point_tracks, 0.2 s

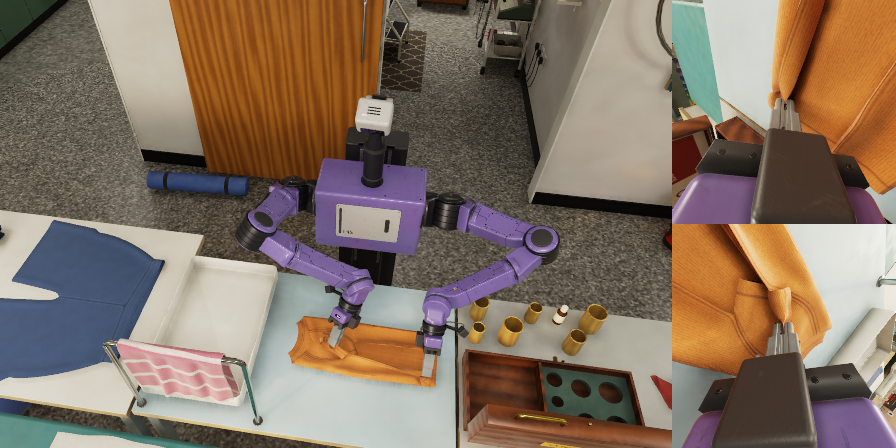R -6 354 1555, -34 87 34, -54 12 -84, 4. L 266 431 1499, -12 98 18, 12 -17 98, 2. Base. Camera 2215, 1 -68 -73
0: (346.8, 307.5, 1.514)
1: (335.0, 338.7, 1.565)
2: (330.8, 341.1, 1.545)
10: (432.2, 331.9, 1.477)
11: (425.8, 368.8, 1.509)
12: (426.2, 372.2, 1.488)
base: (0.000, 0.000, 0.000)

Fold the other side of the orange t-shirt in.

0: (348.6, 305.1, 1.515)
1: (338.9, 335.1, 1.576)
2: (330.5, 339.9, 1.536)
10: (432.6, 328.7, 1.478)
11: (426.1, 364.1, 1.520)
12: (426.8, 370.4, 1.480)
